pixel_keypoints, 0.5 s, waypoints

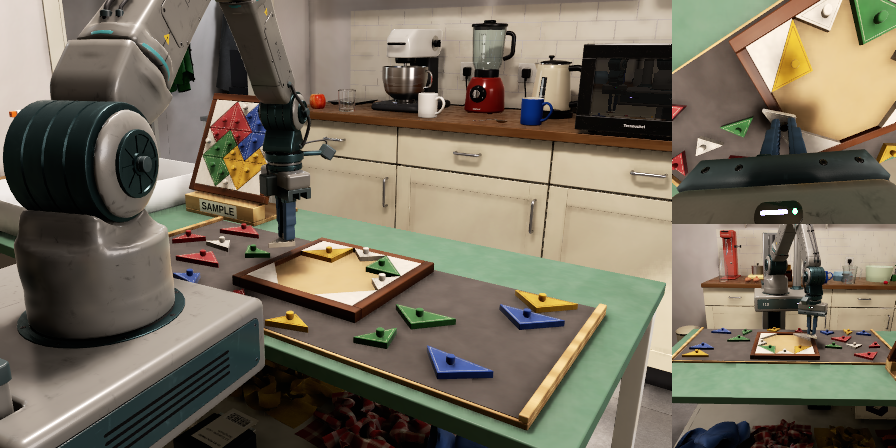R -93 14 1130, 0 96 29, 53 25 -81, 11. Base. Camera 423, 0 -96 -29

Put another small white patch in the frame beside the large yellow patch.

R456426498456518494461522501 B500500500
